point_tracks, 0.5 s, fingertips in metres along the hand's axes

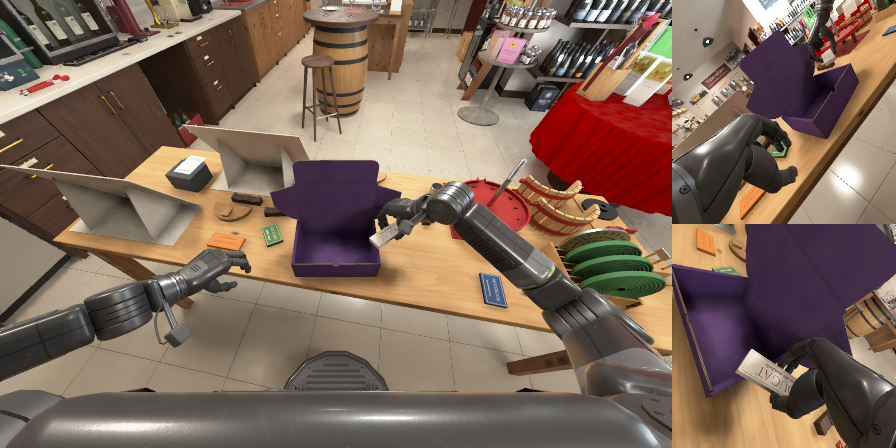R 162 19 662, 0 62 78, -58 -63 51, 35, tips 15 21 124, 24 71 126, 6 71 125, -10 43 55, -22 42 50. L -242 129 556, 19 36 91, -54 82 -21, 29, tips 15 -24 124, 24 -68 125, 6 -69 125, -10 -40 66, -21 -39 60. Base. Head 0 52. Camera 1464, 0 -62 -78
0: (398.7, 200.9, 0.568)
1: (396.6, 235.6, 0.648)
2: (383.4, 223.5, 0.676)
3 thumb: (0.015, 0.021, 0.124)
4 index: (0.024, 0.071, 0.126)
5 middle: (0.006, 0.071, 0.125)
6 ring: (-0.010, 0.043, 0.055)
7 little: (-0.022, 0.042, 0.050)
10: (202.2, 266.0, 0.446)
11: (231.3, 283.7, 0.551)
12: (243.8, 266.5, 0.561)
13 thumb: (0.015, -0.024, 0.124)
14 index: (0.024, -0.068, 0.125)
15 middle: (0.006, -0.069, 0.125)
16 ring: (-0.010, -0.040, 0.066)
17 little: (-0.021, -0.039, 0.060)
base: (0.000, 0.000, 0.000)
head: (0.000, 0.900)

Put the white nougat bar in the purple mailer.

0: (353.3, 203.1, 0.573)
1: (352.5, 236.4, 0.655)
2: (349.1, 225.7, 0.679)
3 thumb: (0.015, 0.032, 0.122)
4 index: (0.023, 0.064, 0.124)
5 middle: (0.007, 0.066, 0.123)
6 ring: (-0.010, 0.044, 0.055)
7 little: (-0.021, 0.041, 0.051)
10: (202.0, 266.2, 0.446)
11: (231.2, 283.7, 0.551)
12: (243.5, 266.7, 0.561)
